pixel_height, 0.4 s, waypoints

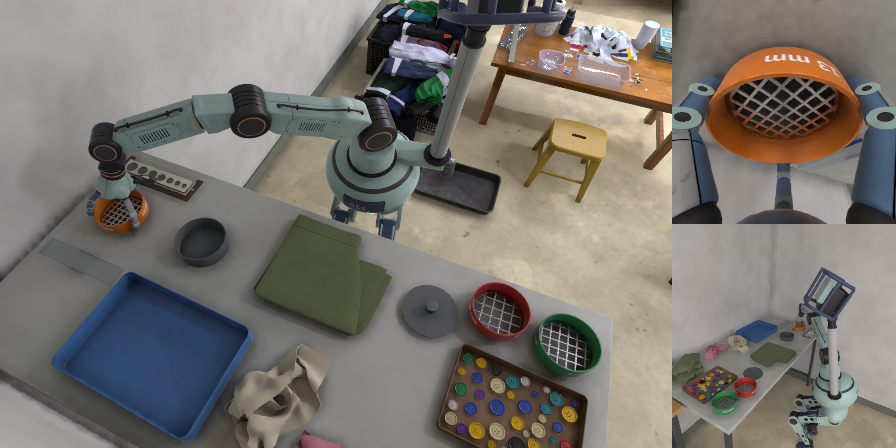R -619 940 712, -25 96 -8, -21 -14 -97, 136, tips 0 -76 147, 67 38 147, -66 37 147. Base. Camera 968, 0 82 58, 100 0 0

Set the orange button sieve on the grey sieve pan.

R117205047500500501483t500514503i480488505m519490504 B500500500
